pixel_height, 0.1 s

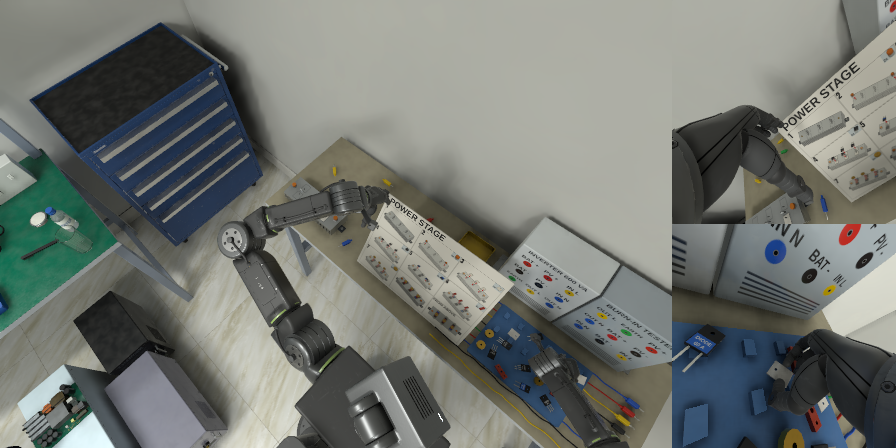R 567 1202 138, 0 100 0, 100 0 2, 11, tips 14 22 91, 15 55 92, 6 37 57, -8 34 51, -18 33 46. L 52 898 511, 0 100 0, -69 0 -72, 81, tips 13 10 103, 18 -89 104, 3 -90 105, -11 -90 102, -24 -88 86. Base. Camera 1211, -6 88 47, 100 7 0

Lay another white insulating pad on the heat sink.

R553367009500500500489t501504498i501494498m500500498r500500498l500500499 L375212313 B500500500
